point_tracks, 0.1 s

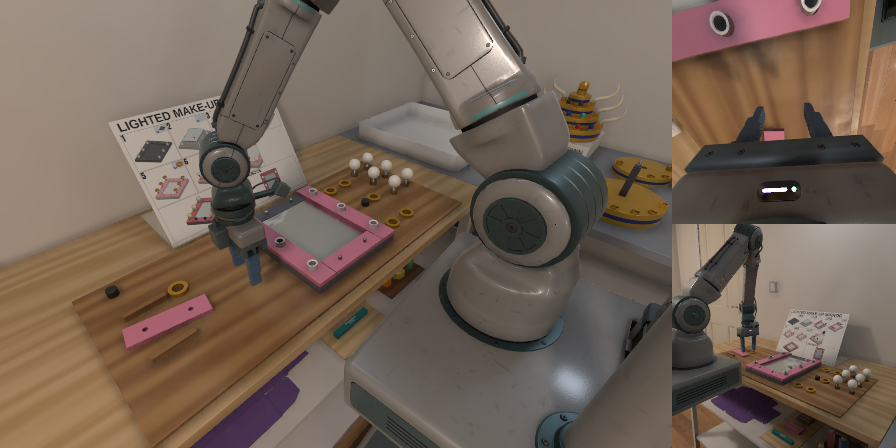R -167 83 659, 0 81 59, 64 46 -62, 56. Base. Camera 534, 0 -81 -59
0: (234.9, 214.7, 0.589)
1: (236.2, 256.9, 0.683)
2: (255.5, 278.7, 0.636)
base: (0.000, 0.000, 0.000)

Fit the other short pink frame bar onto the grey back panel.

0: (198.1, 223.6, 0.567)
1: (204.8, 265.3, 0.663)
2: (222.1, 290.0, 0.613)
